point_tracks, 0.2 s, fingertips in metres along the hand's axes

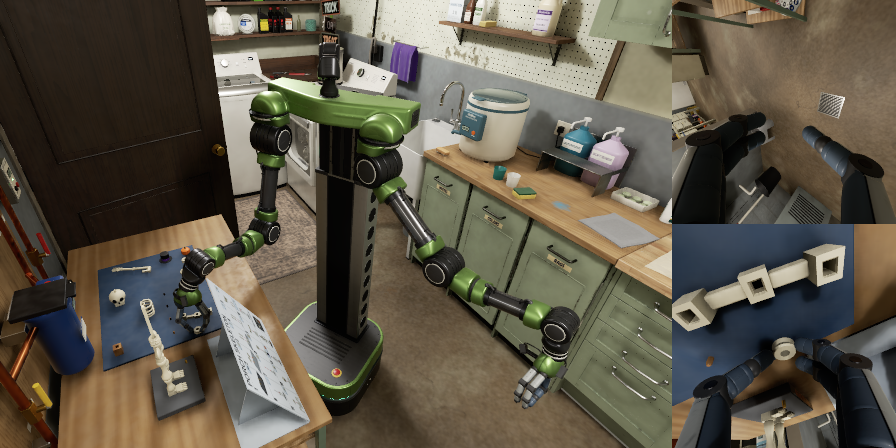R -480 356 1324, 18 96 22, 98 -19 5, 22, tips 0 -20 145, 12 20 147, -12 20 146. L 518 478 1044, -48 88 7, 72 34 61, 40, tips 0 29 146, 12 -28 147, -12 -28 147. Base. Camera 1069, 2 -83 -55
0: (186.2, 294.6, 1.298)
1: (189.3, 327.9, 1.323)
2: (201.6, 325.3, 1.325)
3 thumb: (0.000, -0.020, 0.145)
4 index: (0.012, 0.020, 0.147)
5 middle: (-0.012, 0.020, 0.146)
10: (548.9, 361.8, 1.035)
11: (530.7, 400.2, 1.062)
12: (521.5, 398.8, 1.025)
13 thumb: (0.000, 0.029, 0.146)
14 index: (0.012, -0.028, 0.147)
15 middle: (-0.012, -0.028, 0.147)
base: (0.000, 0.000, 0.000)

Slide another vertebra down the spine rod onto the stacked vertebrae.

0: (186.5, 295.2, 1.299)
1: (190.7, 328.2, 1.324)
2: (200.8, 326.1, 1.326)
3 thumb: (0.000, -0.015, 0.144)
4 index: (0.012, 0.015, 0.146)
5 middle: (-0.012, 0.015, 0.145)
10: (548.9, 361.9, 1.035)
11: (530.7, 400.3, 1.062)
12: (521.4, 398.9, 1.025)
13 thumb: (0.000, 0.028, 0.146)
15 middle: (-0.012, -0.027, 0.147)
